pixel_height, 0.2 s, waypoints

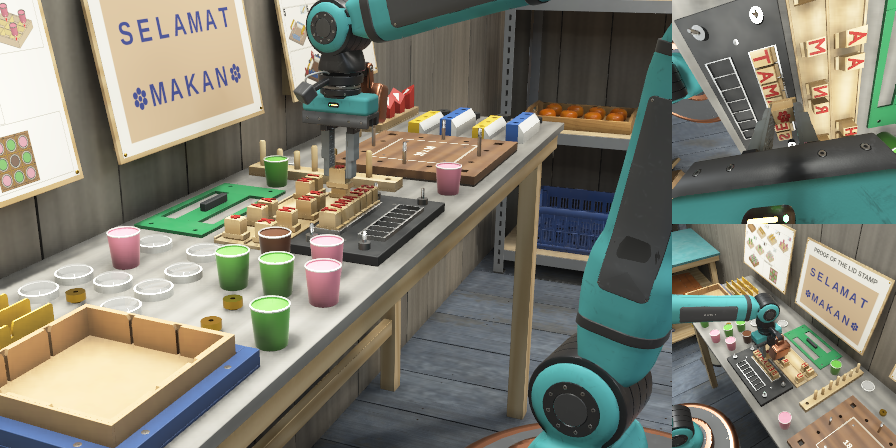R 2 358 1367, -2 100 0, -90 -1 43, 27. Camera 455, 0 31 95, 100 1 0

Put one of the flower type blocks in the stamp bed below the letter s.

R397164097500501499491
